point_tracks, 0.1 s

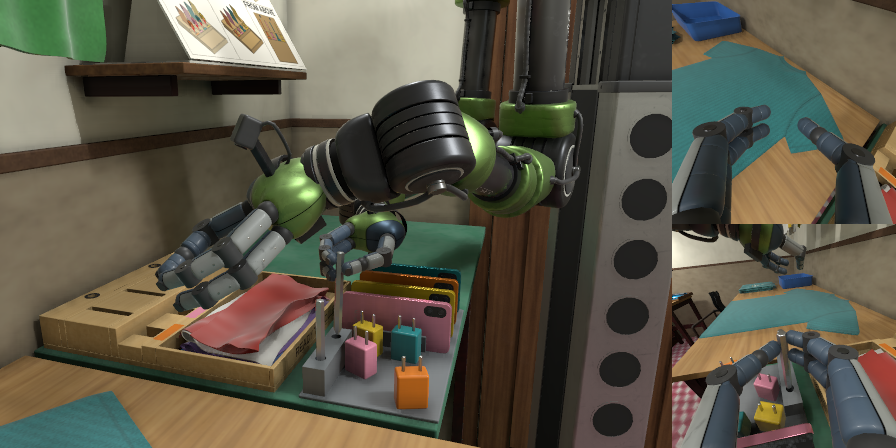R 7 54 667, -43 38 -82, -90 -10 43, 5, tips 0 -12 145, 12 10 146, -12 11 147. L -132 44 438, -77 58 -25, -45 -22 87, 30, tips 0 24 146, 12 -23 147, -12 -23 147. Base. Camera 350, -1 -97 -25
0: (375.0, 229.0, 0.766)
1: (349.5, 266.1, 0.662)
2: (331.9, 263.5, 0.673)
3: (0.000, -0.012, 0.145)
4: (0.012, 0.010, 0.146)
5: (-0.012, 0.011, 0.147)
10: (291.5, 194.2, 0.468)
11: (173.6, 266.3, 0.460)
12: (184.5, 284.6, 0.417)
13: (0.000, 0.024, 0.146)
14: (0.012, -0.023, 0.147)
15: (-0.012, -0.023, 0.147)
base: (0.000, 0.000, 0.000)

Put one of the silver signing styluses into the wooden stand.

0: (369.8, 209.9, 0.760)
1: (336.2, 244.9, 0.661)
2: (322.8, 242.8, 0.670)
3: (0.000, -0.003, 0.142)
4: (0.012, 0.003, 0.143)
5: (-0.012, 0.003, 0.144)
10: (291.4, 194.5, 0.468)
11: (173.5, 266.5, 0.460)
12: (184.4, 284.8, 0.416)
13: (0.000, 0.023, 0.146)
14: (0.012, -0.022, 0.146)
15: (-0.012, -0.022, 0.147)
